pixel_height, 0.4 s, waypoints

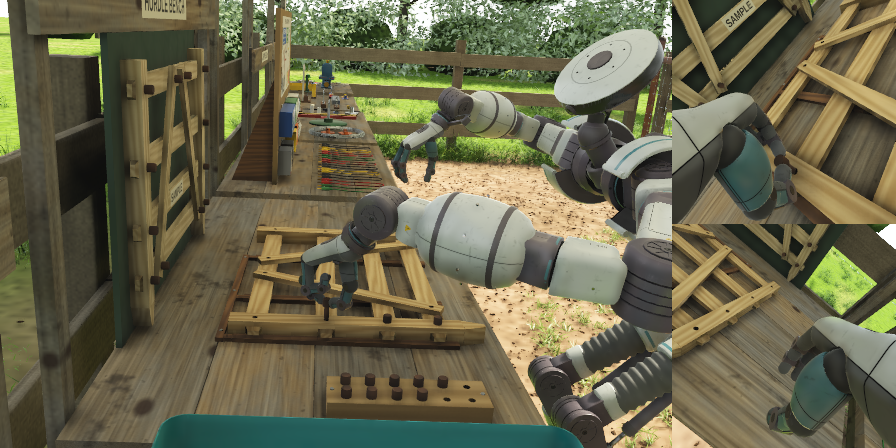R 267 429 1970, 1 100 0, -98 1 -19, 52, tips 21 22 153, 30 94 155, 5 94 155. L 4 523 1174, -2 100 1, 85 3 -53, 4, tips 24 -40 133, 27 -73 135, 9 -55 81. Base. Camera 588, 1 29 96, 100 -5 0

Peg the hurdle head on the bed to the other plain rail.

R415175159500500500499t500500500i500500500m500500500 L324316043500500500496t500497499i501503499m500500500 B500500500
